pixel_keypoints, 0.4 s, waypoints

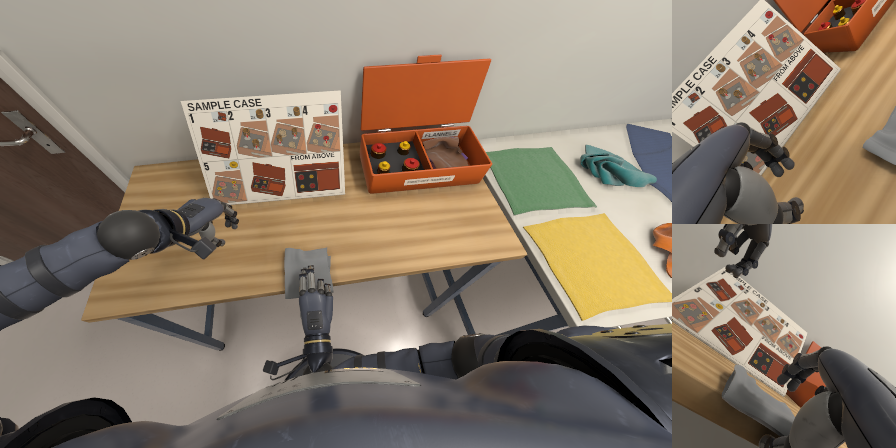R -69 154 680, -7 -39 92, -5 -92 -39, 57, tips 15 11 124, 24 83 125, 6 83 126, -10 40 66, -22 39 59. L -254 20 605, 3 46 89, -30 85 -43, 30, tips 15 -24 124, 24 -69 125, 6 -69 125, -10 -41 66, -21 -40 59. Base. Head -8 58. Camera 1526, 0 -53 -85

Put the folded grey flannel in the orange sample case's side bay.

R470636488473597480471576499t501527496i499483498m500483497r500501498l501500498 L364471500t500501500i500500500m500500500r500500500l500500500 B500500500
